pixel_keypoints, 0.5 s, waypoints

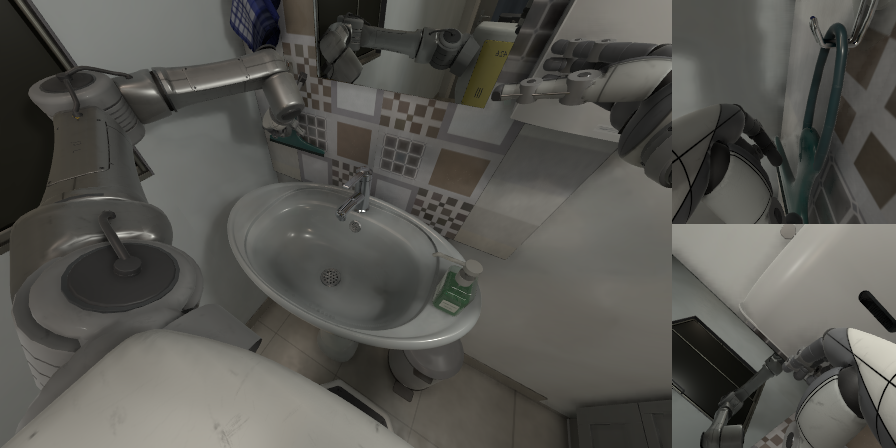R 232 -178 260, -60 -53 61, 79 -51 34, 104, tips 9 -10 133, 25 112 135, 7 113 135, -11 113 131. L -149 -303 747, 30 13 94, 91 26 -33, 33, tips 14 -17 124, 17 -84 125, 7 -47 80, -11 -44 71. Camera 1389, 0 -67 -74

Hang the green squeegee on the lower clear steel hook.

R857293501670293500723248500 L428333470459367472443364477t500500500i500501499m500500501r500500500
